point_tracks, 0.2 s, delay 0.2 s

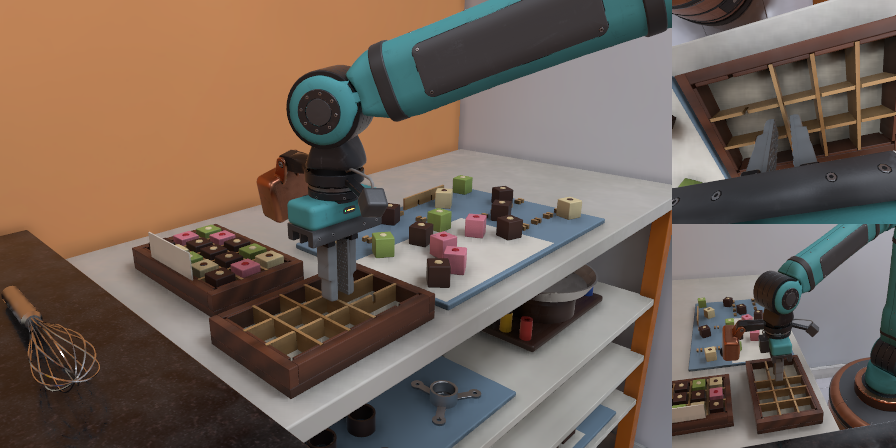R 2 78 724, 3 94 34, -74 25 -63, 16. Camera 371, -3 -94 -34
0: (334.0, 193.4, 0.684)
1: (347.2, 281.0, 0.735)
2: (325.9, 290.1, 0.713)

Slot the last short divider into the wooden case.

0: (355.2, 145.7, 0.743)
1: (368.3, 230.9, 0.791)
2: (344.7, 235.6, 0.776)
